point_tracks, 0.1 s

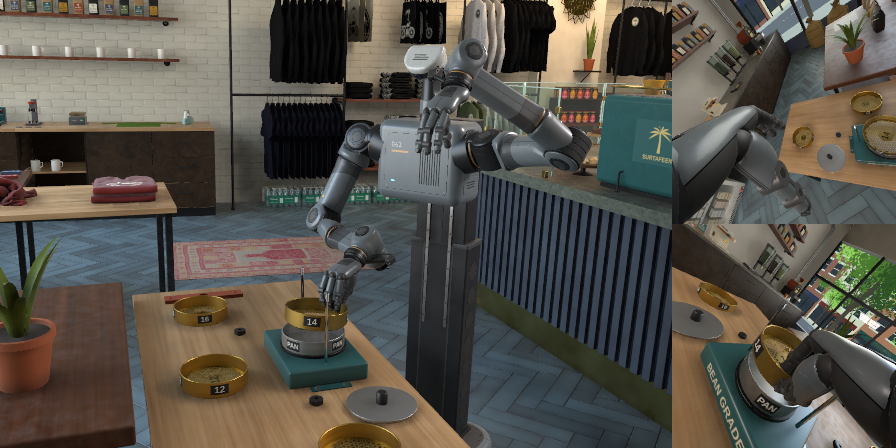R 2 215 1731, -23 97 -9, -52 -20 -83, 0, tips 17 38 123, 24 51 125, 6 51 123, -13 56 120. L 225 -177 1491, -2 97 23, 58 -18 80, 96, tips 17 13 122, 29 -106 123, 6 -107 125, -18 -107 121. Base. Camera 746, 2 -97 -23
0: (346.4, 260.5, 1.742)
1: (337.9, 305.6, 1.739)
2: (333.9, 304.9, 1.723)
3: (0.017, 0.038, 0.123)
4: (0.024, 0.051, 0.125)
5: (0.006, 0.051, 0.123)
6: (-0.013, 0.056, 0.120)
10: (438.0, 90.0, 1.463)
11: (446.5, 142.1, 1.537)
12: (422.8, 146.6, 1.445)
13: (0.017, 0.013, 0.122)
14: (0.029, -0.106, 0.123)
15: (0.006, -0.107, 0.125)
16: (-0.018, -0.107, 0.121)
base: (0.000, 0.000, 0.000)

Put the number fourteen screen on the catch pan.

0: (345.5, 259.8, 1.741)
1: (337.4, 304.9, 1.740)
2: (333.3, 304.3, 1.724)
3: (0.022, 0.071, 0.105)
4: (0.022, 0.030, 0.114)
5: (0.006, 0.045, 0.119)
6: (-0.013, 0.051, 0.118)
10: (438.1, 89.9, 1.464)
11: (446.5, 142.0, 1.538)
12: (422.9, 146.4, 1.446)
